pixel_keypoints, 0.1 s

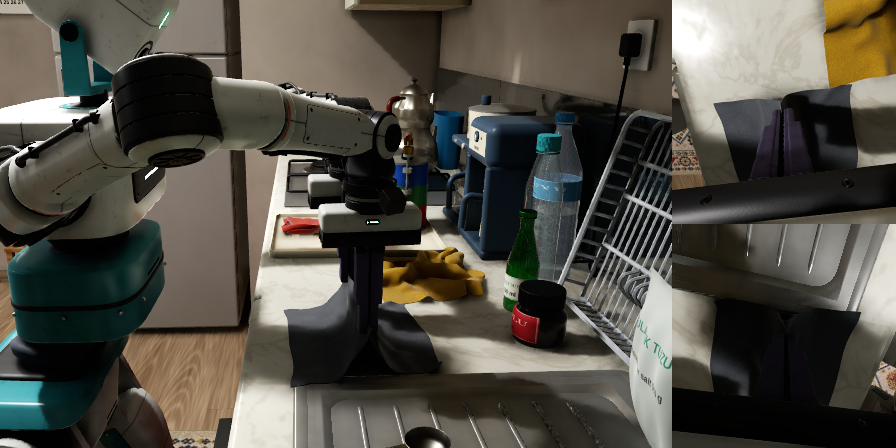R 43 136 846, 0 96 29, -99 3 -12, 2. L 20 83 1025, -1 96 29, 99 -3 12, 2. Base. Camera 446, 0 -96 -29

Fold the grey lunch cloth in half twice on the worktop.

R527502495532626495519627496 L508452497512556497502557498 B500500500
